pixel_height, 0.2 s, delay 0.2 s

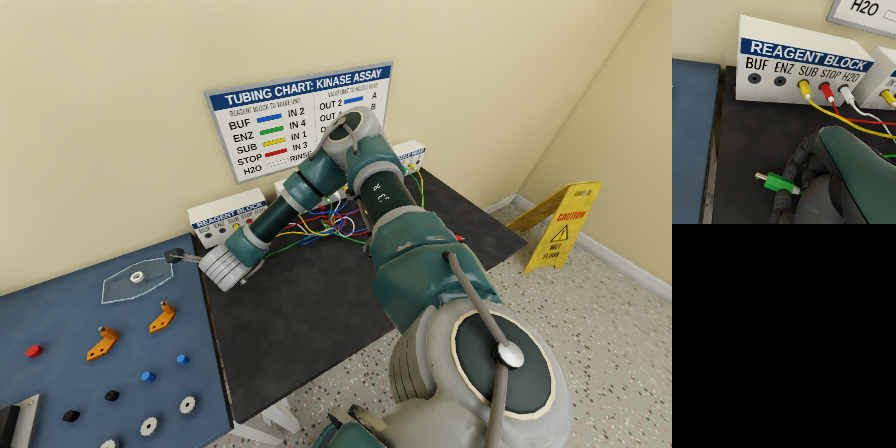R -276 573 354, -31 95 -6, 0 7 100, 1, tips 17 35 105, 19 58 107, 6 45 62, -10 43 55, -22 42 50. Base. Head -49 46. Camera 594, 0 72 69, 100 0 0

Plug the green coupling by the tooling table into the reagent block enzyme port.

R234278022500462501499t501508496i501492496m500500500r499500500l501500501 B500500500 E500500
